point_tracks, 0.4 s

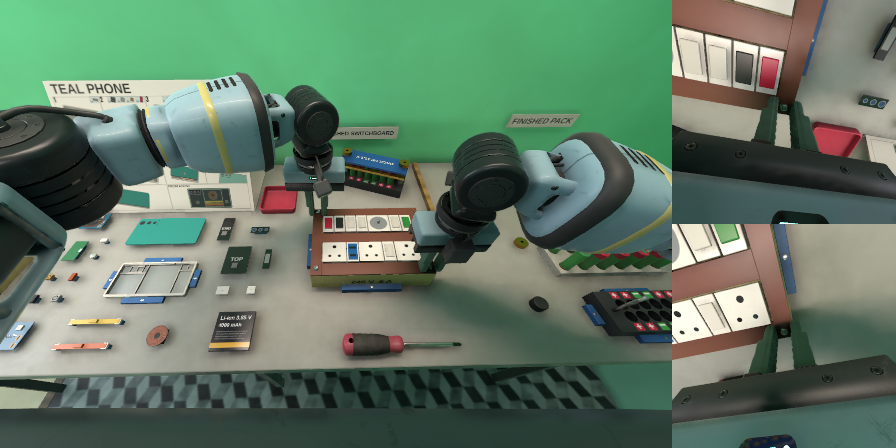R 175 73 439, 0 64 77, 100 -2 1, 17. L -40 -33 528, 0 64 77, -100 0 0, 16. Base. Head 0 50. Camera 448, 0 -64 -77
0: (455.8, 220.7, 0.347)
1: (420.2, 263.2, 0.439)
2: (440.5, 262.8, 0.439)
10: (313.3, 162.8, 0.437)
11: (308.9, 208.1, 0.528)
12: (325.1, 208.1, 0.528)
base: (0.000, 0.000, 0.000)
head: (0.001, 0.874)

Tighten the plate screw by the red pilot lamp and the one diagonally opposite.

0: (457.4, 218.3, 0.343)
1: (422.3, 263.3, 0.432)
2: (440.3, 259.7, 0.437)
10: (313.0, 160.1, 0.432)
11: (308.7, 207.5, 0.522)
12: (325.0, 205.3, 0.526)
head: (0.003, 0.873)
